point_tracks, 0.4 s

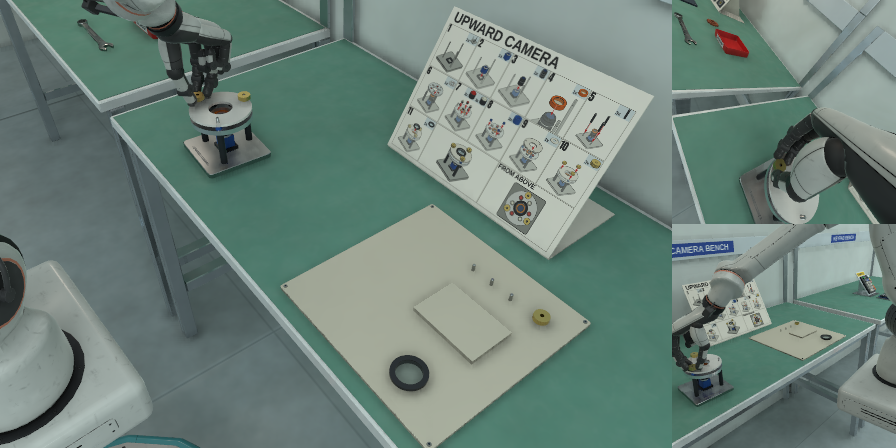R -277 -262 1166, 0 74 67, 38 -62 68, 16, tips 22 47 176, 34 84 178, 9 85 177, -14 61 79, -31 59 72. Camera 720, 0 -73 -68
0: (185.2, 33.0, 1.085)
1: (190.6, 95.2, 1.154)
2: (200.5, 86.5, 1.178)
3: (0.022, 0.047, 0.176)
4: (0.034, 0.084, 0.178)
5: (0.009, 0.085, 0.177)
6: (-0.014, 0.061, 0.079)
7: (-0.031, 0.059, 0.072)

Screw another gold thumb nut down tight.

0: (184.3, 31.2, 1.084)
1: (190.4, 91.3, 1.159)
2: (199.6, 87.4, 1.170)
3: (0.024, 0.056, 0.173)
4: (0.032, 0.079, 0.176)
5: (0.009, 0.080, 0.175)
7: (-0.030, 0.059, 0.072)
